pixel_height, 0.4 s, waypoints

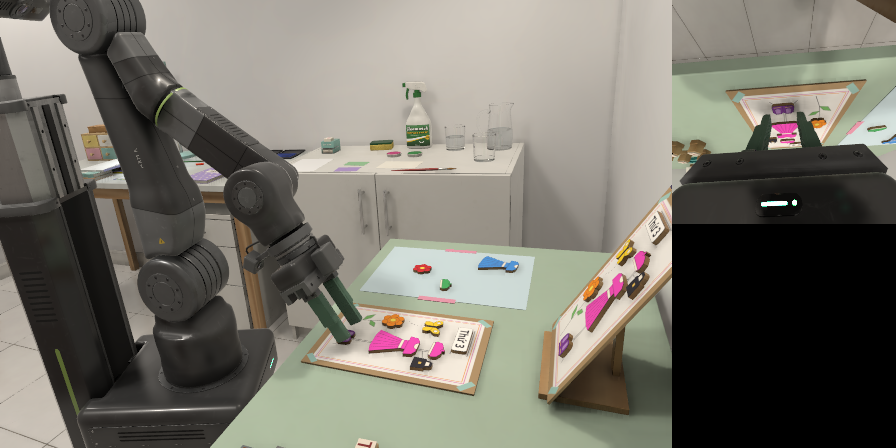R -22 364 608, 47 86 -20, 40 0 92, 36. Base. Camera 391, -3 33 94, 99 10 0

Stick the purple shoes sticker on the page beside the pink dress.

R347323027500501500464 B500500500
